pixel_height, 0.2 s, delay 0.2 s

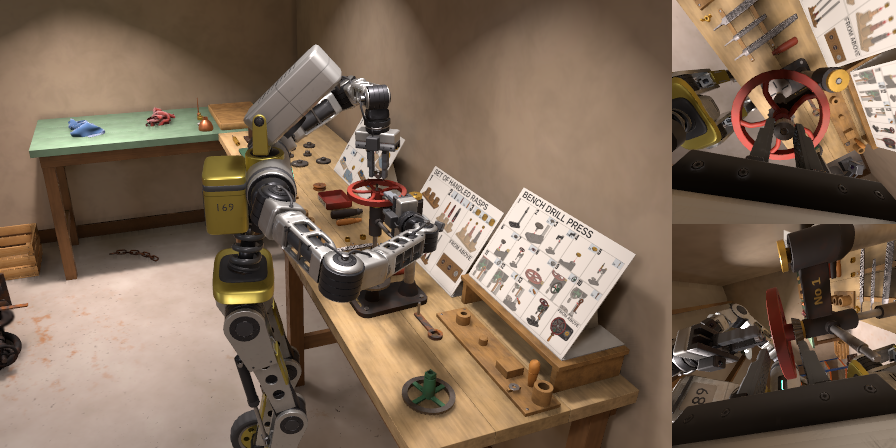R 146 642 1447, -34 0 94, 1 100 0, 40. L 123 588 1530, 6 100 0, 91 -6 -42, 26. Base. Camera 1005, 1 44 90, 100 -1 0

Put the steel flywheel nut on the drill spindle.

R387202363 L376176408500485507490 B500500500
